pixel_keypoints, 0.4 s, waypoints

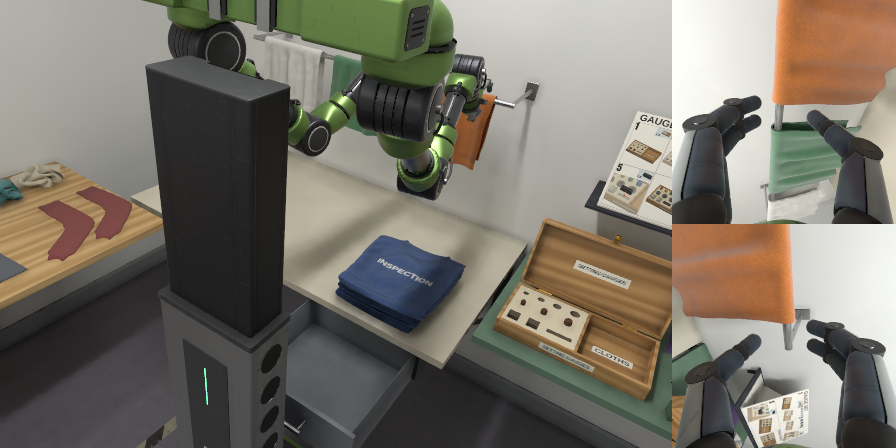R 438 -373 1537, 51 -17 84, 23 -92 -32, 50, tips 0 -34 145, 12 33 147, -12 33 146. L 246 -455 1637, 51 -17 84, -23 92 32, 50, tips 0 34 145, 12 -33 147, -12 -33 146. Base. Camera 1854, 8 -84 -53

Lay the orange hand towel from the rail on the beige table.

R640285523642324521651288532t500500500i500500500m500499500 L572260518578299516587264526t500500500i500500500m500500500 B500500500
